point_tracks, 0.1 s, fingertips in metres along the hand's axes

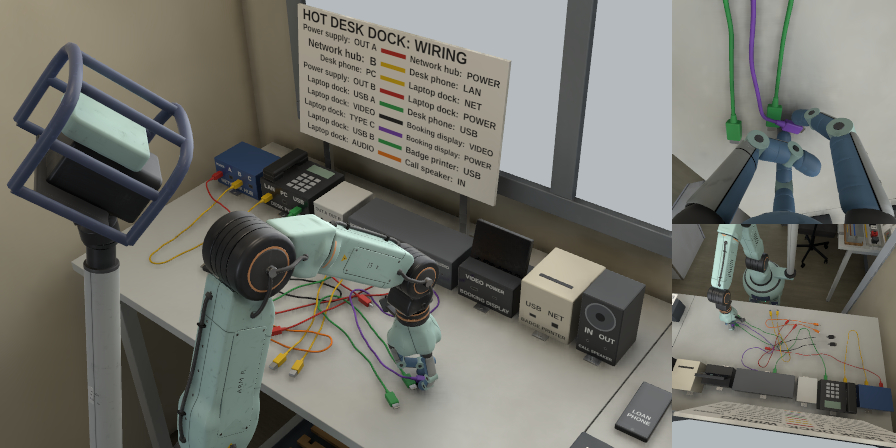R 148 280 1594, 10 81 58, 100 -9 -4, 28, tips 0 29 102, 16 10 147, -17 10 147. Base. Camera 1179, -7 -81 -58
0: (412.4, 327.0, 1.525)
1: (402.3, 376.1, 1.595)
2: (428.5, 374.0, 1.593)
3 thumb: (0.000, 0.029, 0.102)
4 index: (0.016, 0.010, 0.147)
5 middle: (-0.017, 0.010, 0.147)
base: (0.000, 0.000, 0.000)

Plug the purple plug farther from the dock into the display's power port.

0: (412.4, 327.0, 1.525)
1: (403.1, 376.1, 1.595)
2: (427.7, 374.1, 1.593)
3 thumb: (0.000, 0.028, 0.102)
4 index: (0.012, 0.007, 0.147)
5 middle: (-0.013, 0.008, 0.147)
